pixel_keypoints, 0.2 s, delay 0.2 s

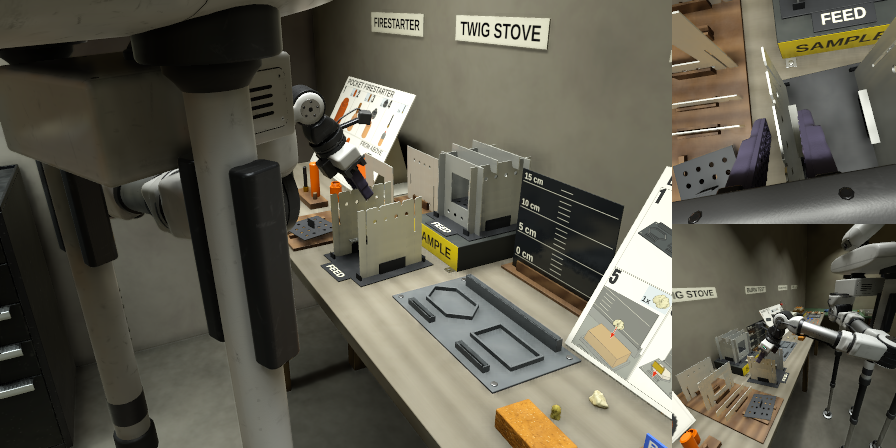R 54 -70 1127, 51 66 55, 46 33 -82, 26. Base. Camera 520, -4 -92 -39

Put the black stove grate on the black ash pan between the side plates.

R497364488519426491531435492
